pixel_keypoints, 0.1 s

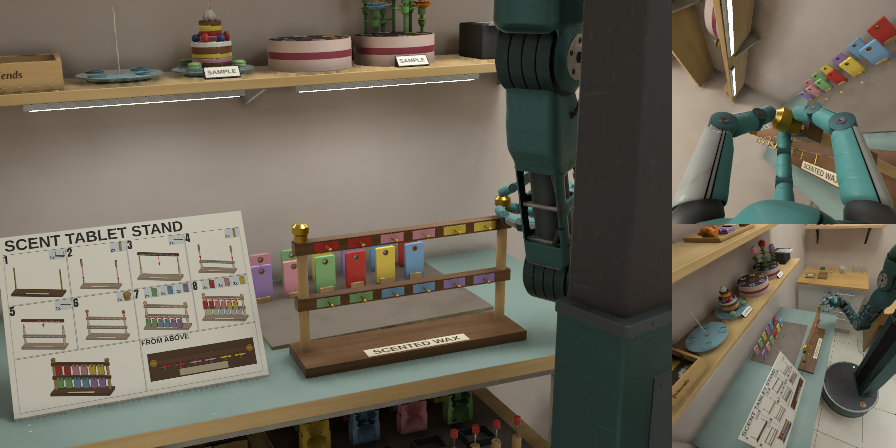R 318 -39 1574, -88 -10 46, 4 96 28, 23, tips 0 -20 152, 18 10 152, -17 10 152. Base. Camera 667, -3 -96 -28

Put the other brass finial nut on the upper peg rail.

R732479501668459502667481499t500504499i493496497m507496497 B500500500
